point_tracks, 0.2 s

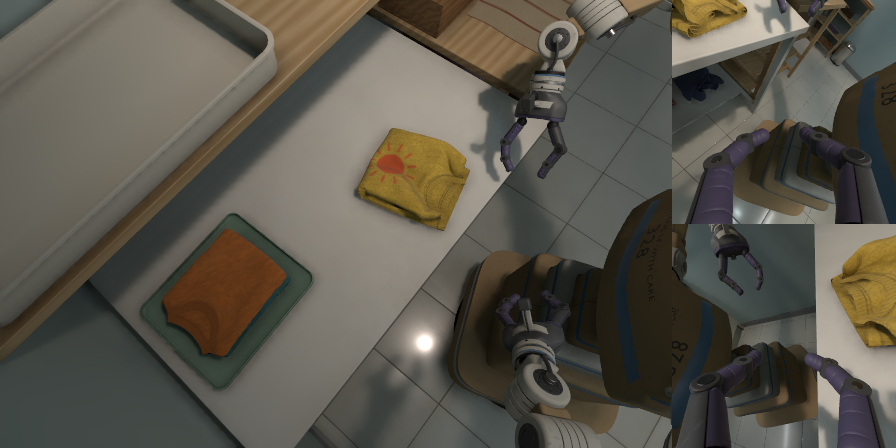R 387 -115 820, -11 95 30, -68 -29 67, 49, tips 0 -33 146, 0 32 147. L 364 140 754, 37 -42 83, 86 -19 -48, 34, tips 0 26 146, 0 -25 147. Base. Camera 826, -6 -35 -93
0: (540.2, 105.7, 0.785)
1: (542.3, 170.0, 0.797)
2: (508.5, 163.5, 0.843)
3: (0.000, -0.033, 0.146)
4: (0.000, 0.032, 0.147)
10: (531.4, 340.2, 0.655)
11: (545.1, 296.2, 0.741)
12: (513.8, 299.1, 0.767)
13: (0.000, 0.026, 0.146)
14: (0.000, -0.025, 0.147)
base: (0.000, 0.000, 0.000)

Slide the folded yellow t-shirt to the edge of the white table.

0: (534.0, 101.1, 0.773)
1: (537.1, 166.9, 0.786)
2: (499.8, 159.3, 0.835)
3: (0.000, -0.036, 0.146)
4: (0.000, 0.036, 0.147)
10: (531.3, 340.2, 0.655)
11: (545.0, 296.2, 0.741)
12: (513.8, 299.1, 0.767)
13: (0.000, 0.025, 0.146)
